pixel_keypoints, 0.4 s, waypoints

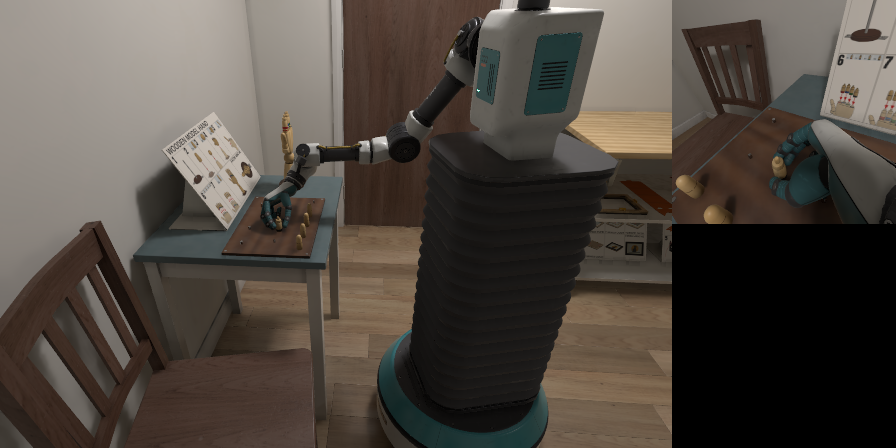R -177 1 1238, 12 97 -21, -99 9 -13, 20, tips 15 28 124, 24 60 126, 7 65 125, -10 40 66, -21 39 60. Base. Camera 1366, -2 -87 -50

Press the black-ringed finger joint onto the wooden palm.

R438443500447498500437499501t500501500i500497499m500492500r500500500l500500500 B500500499
